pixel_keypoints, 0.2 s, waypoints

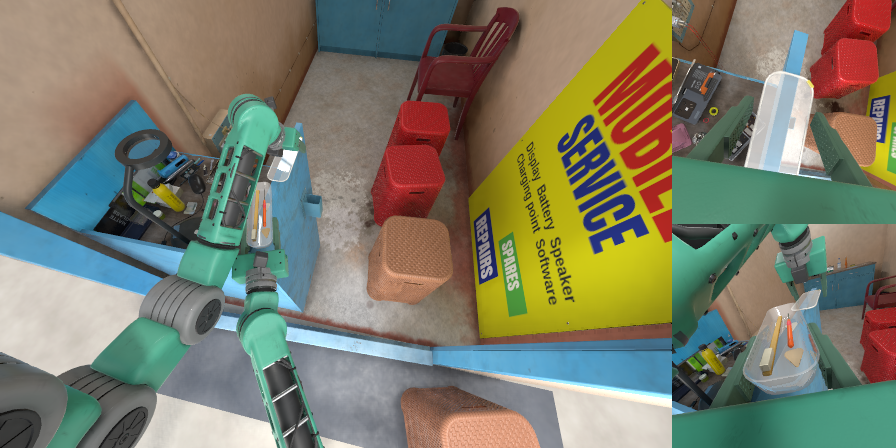R -183 -4 573, -15 -87 47, 99 -14 7, 58. L -141 -234 713, 11 -10 99, 98 16 -9, 76. Base. Camera 756, 0 -48 -88

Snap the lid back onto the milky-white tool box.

R425566500411499501439493499 L439369500464387501442382498 B500500500
